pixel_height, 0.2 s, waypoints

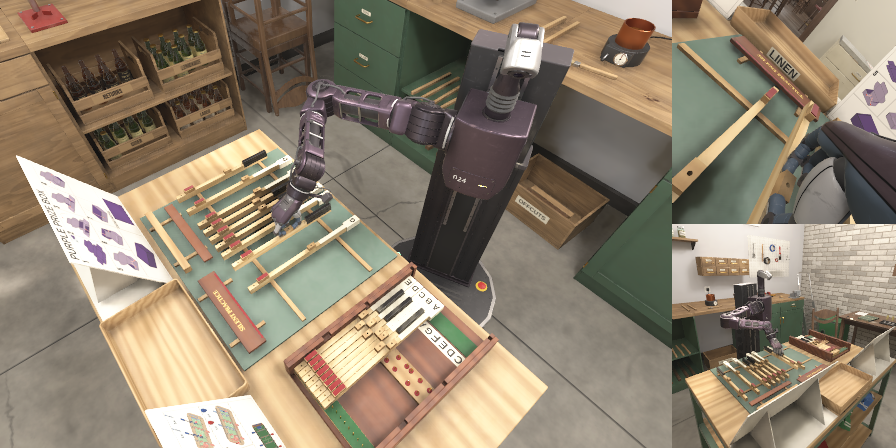R -129 899 688, 0 100 0, -77 0 -64, 11, tips 14 22 91, 15 55 92, 6 37 56, -8 33 51, -18 33 45. Base. Camera 967, 0 78 62, 100 0 0

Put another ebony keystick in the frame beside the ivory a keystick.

R300239106500500501489t500503499i501495498m500500498r500501498l500501499 B500500500
